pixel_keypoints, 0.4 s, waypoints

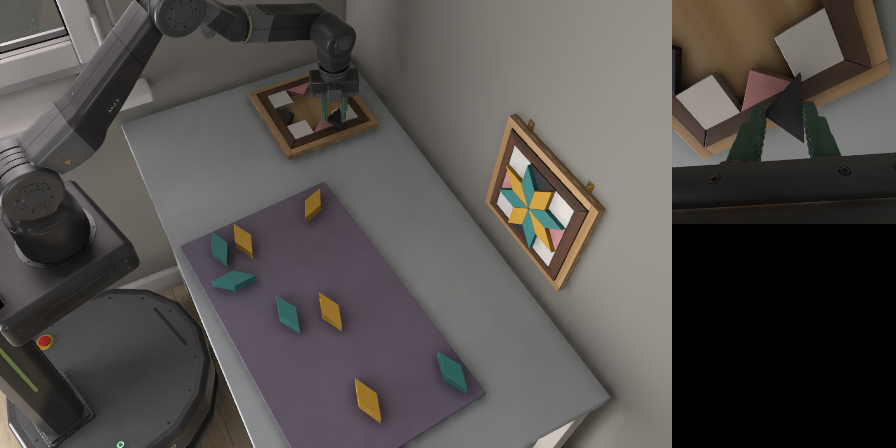R -5 -263 1579, 0 61 79, 100 -5 4, 33. Base. Camera 1169, 0 -60 -80

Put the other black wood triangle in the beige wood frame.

R499238540495298537503295539 B500500500
